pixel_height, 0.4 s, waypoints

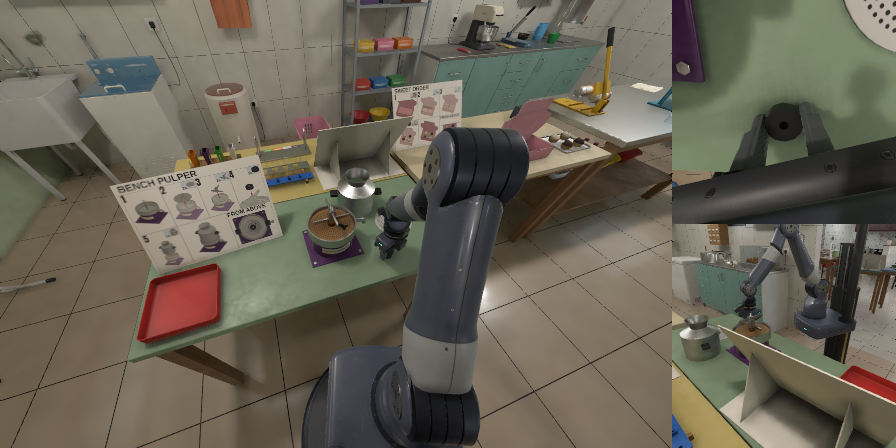R 181 662 448, 1 100 2, 78 -1 63, 34. Camera 675, 0 75 66, 100 0 0

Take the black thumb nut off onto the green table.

R386253011500500500512
